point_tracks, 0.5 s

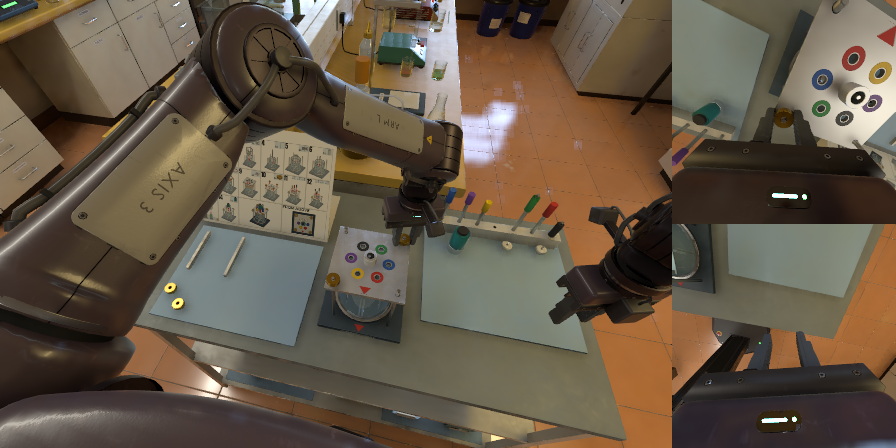R 377 145 497, 1 63 78, 100 -6 4, 34. L 152 34 690, 0 63 78, -99 8 -6, 27. Base. Camera 751, 0 -63 -78
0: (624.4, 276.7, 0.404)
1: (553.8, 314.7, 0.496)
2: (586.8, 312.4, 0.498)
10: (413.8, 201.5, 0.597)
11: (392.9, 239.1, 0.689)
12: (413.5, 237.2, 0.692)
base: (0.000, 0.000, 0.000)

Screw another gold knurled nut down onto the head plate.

0: (624.4, 276.8, 0.404)
1: (553.8, 314.8, 0.496)
2: (586.8, 312.5, 0.498)
10: (413.7, 201.4, 0.597)
11: (390.2, 239.1, 0.689)
12: (415.8, 237.0, 0.692)
